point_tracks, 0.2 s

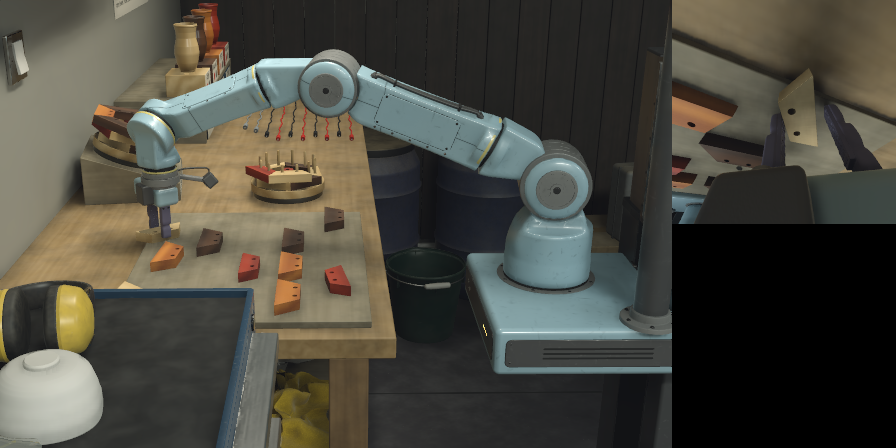R -316 11 1643, 1 94 34, -58 -27 77, 41. Camera 603, 0 -94 -34
0: (158.5, 166.4, 1.603)
1: (170.8, 233.7, 1.620)
2: (156.6, 224.7, 1.667)

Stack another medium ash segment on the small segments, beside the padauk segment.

0: (158.3, 168.9, 1.606)
1: (165.7, 233.1, 1.638)
2: (160.9, 230.0, 1.654)
